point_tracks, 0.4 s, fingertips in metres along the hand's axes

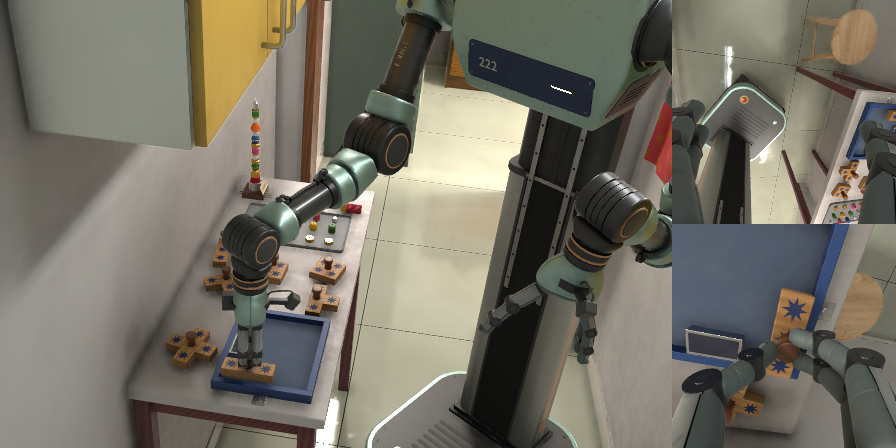R -152 226 1287, -8 85 52, 12 53 -84, 9, tips 0 -13 145, 12 13 146, -12 14 146. L 292 166 1077, -28 80 53, -96 -26 -11, 126, tips 0 75 145, 12 -74 147, -12 -74 147. Base. Camera 961, 6 -84 -54
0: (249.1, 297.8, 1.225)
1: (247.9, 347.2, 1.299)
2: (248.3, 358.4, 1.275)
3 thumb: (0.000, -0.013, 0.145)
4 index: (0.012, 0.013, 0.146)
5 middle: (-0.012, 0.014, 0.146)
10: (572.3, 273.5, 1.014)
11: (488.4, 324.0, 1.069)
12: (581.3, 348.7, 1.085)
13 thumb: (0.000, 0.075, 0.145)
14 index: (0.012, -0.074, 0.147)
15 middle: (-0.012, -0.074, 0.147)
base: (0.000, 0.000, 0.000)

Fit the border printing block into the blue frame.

0: (247.5, 302.9, 1.229)
1: (246.4, 353.6, 1.300)
2: (246.7, 361.3, 1.283)
3 thumb: (0.000, 0.001, 0.139)
4 index: (0.012, 0.003, 0.142)
5 middle: (-0.012, 0.001, 0.141)
10: (572.2, 273.5, 1.013)
11: (488.3, 324.0, 1.069)
12: (581.2, 348.7, 1.085)
base: (0.000, 0.000, -0.001)
